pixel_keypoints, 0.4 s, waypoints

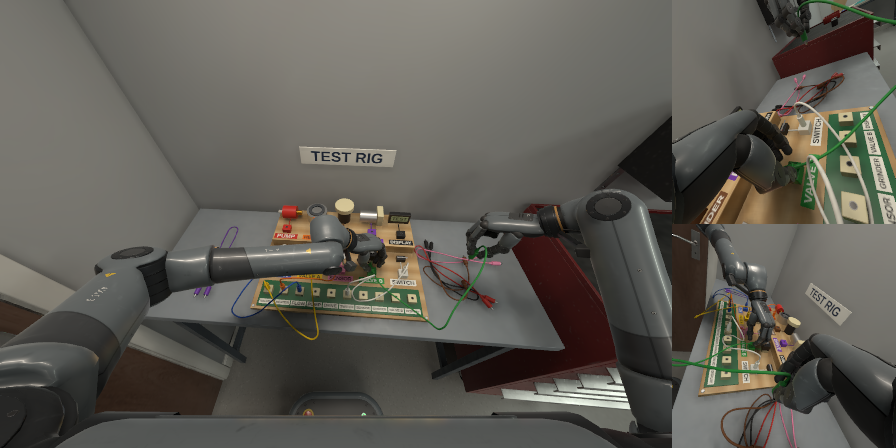R 344 66 547, -22 71 67, -76 -55 34, 3, tips 16 35 124, 24 56 125, 6 54 125, -14 43 56. L 110 122 669, 19 73 66, -85 46 -27, 17, tips 17 -30 124, 25 -63 124, 6 -63 124, -13 -40 66. Base. Head 0 49. Camera 644, 0 -66 -75

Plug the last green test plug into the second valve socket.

R675485499641542502635536497t503515495i499489496m500497499r500500500 L535488394532543404546531410t500505500i500495500m500496500r500499500 B500500500
